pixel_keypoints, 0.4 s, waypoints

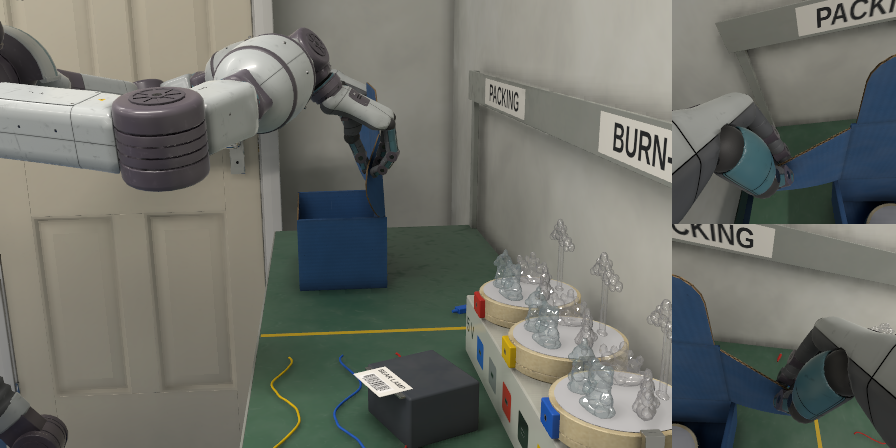R 70 -115 1454, 8 83 55, 97 6 -25, 0, tips 21 47 153, 29 64 155, 6 66 153. L 54 -225 1862, 12 99 -5, -94 10 -33, 0, tips 20 -48 153, 28 -65 155, 6 -67 154. Base. Camera 538, -2 -97 -25

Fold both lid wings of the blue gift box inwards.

R507330510512409514521411511t504524491i500483493m501495498 L498297492504367487510366490t504478491i501515494m500506497 B500500500
